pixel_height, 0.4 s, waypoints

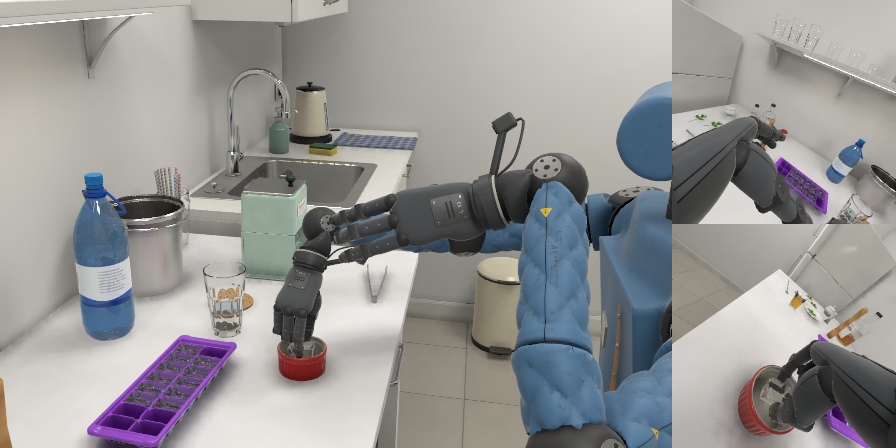R -57 618 1096, -6 100 -2, -38 -4 -93, 14, tips 17 25 124, 25 68 125, 6 44 75, -13 40 67. L 60 286 820, -47 49 73, 85 3 53, 96, tips 17 13 122, 29 -106 124, 6 -107 125, -18 -107 121. Camera 670, 0 33 94, 100 -1 0

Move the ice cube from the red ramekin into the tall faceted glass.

R297319098497510500499t500501500i500499500m500500500r500500500 L379221384500500500500
